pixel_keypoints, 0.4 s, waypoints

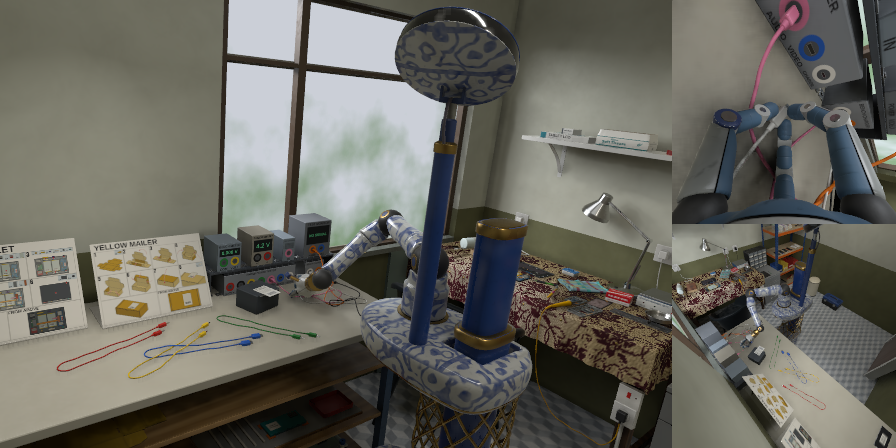R -158 267 2040, -43 26 86, 69 -52 50, 12, tips 0 -16 146, 11 7 144, -11 7 145. Base. Camera 818, 9 -96 -26

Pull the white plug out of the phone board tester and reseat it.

R472589500459597502462594498t500505498i496497498m506496497 B500500500
